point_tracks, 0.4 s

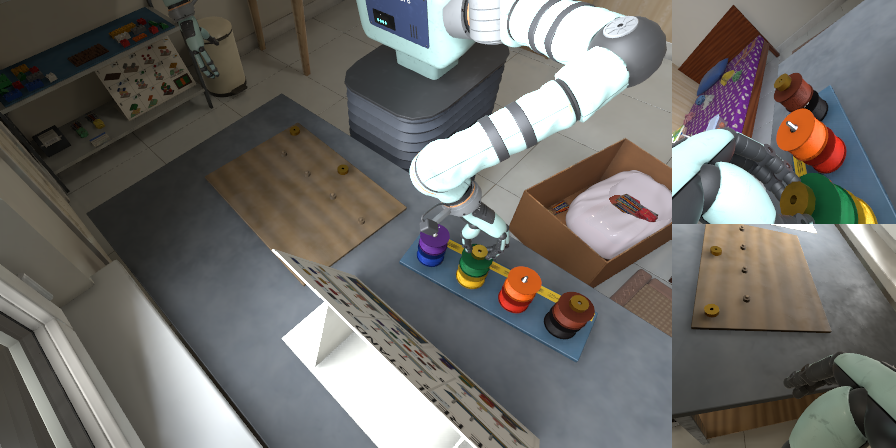R -320 -440 1111, 37 26 89, 5 95 -29, 81, tips 13 -10 103, 18 89 104, 3 90 105. L 260 47 758, 7 60 80, -96 -17 21, 20, tips 13 -23 104, 20 -56 105, 6 -54 105. Base. Camera 1500, -7 -60 -80
0: (183.1, 26.4, 1.004)
1: (215.0, 41.3, 1.126)
2: (213.6, 73.1, 1.096)
3: (0.013, -0.010, 0.103)
4: (0.018, 0.089, 0.104)
5: (0.003, 0.090, 0.105)
10: (494.4, 207.1, 0.663)
11: (467.4, 246.9, 0.762)
12: (490.2, 251.1, 0.754)
13: (0.013, -0.023, 0.104)
14: (0.020, -0.056, 0.105)
15: (0.006, -0.054, 0.105)
base: (0.000, 0.000, 0.000)

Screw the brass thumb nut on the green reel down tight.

0: (183.1, 26.5, 1.004)
1: (215.0, 41.4, 1.126)
2: (213.6, 73.2, 1.096)
10: (495.0, 208.1, 0.661)
11: (474.9, 244.8, 0.764)
12: (484.1, 254.8, 0.750)
13: (0.014, -0.035, 0.101)
14: (0.019, -0.048, 0.103)
15: (0.006, -0.051, 0.103)
